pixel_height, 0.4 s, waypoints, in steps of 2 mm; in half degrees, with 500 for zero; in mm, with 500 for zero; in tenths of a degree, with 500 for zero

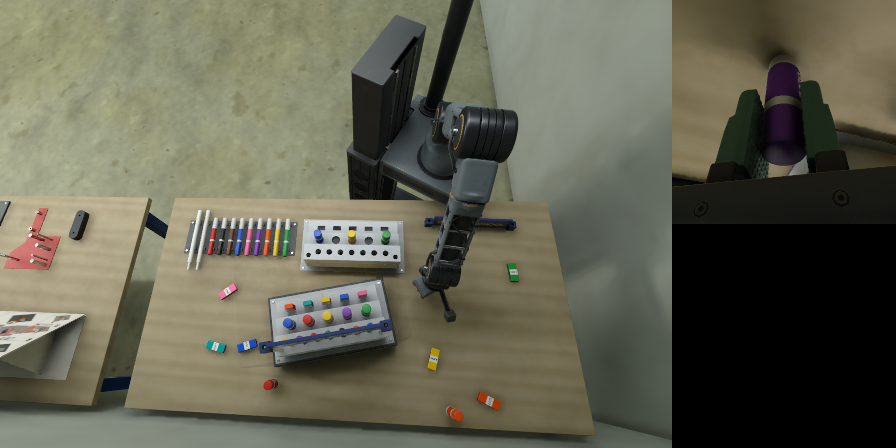R 208 1011 205, 0 100 0, -89 0 -45, 24. Base. Camera 1934, -6 92 38, 100 6 0

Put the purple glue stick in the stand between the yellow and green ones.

R428284470500500500476 B500500500
